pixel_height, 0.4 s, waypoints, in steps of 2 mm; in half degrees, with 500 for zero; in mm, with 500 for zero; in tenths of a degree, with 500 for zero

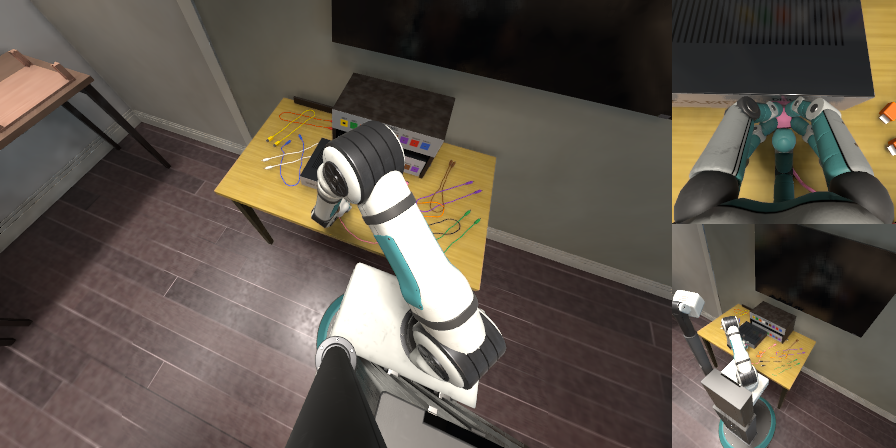R 26 831 506, 25 70 67, 35 58 -74, 20, tips 0 -16 147, 15 -5 147, 9 13 145, 12 -17 93, -15 -5 145. Base. Camera 1637, 0 91 42, 100 0 0

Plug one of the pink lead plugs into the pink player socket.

R340198402501500500485t500500500i500500500m490488492r500500500l515505491 B500500500
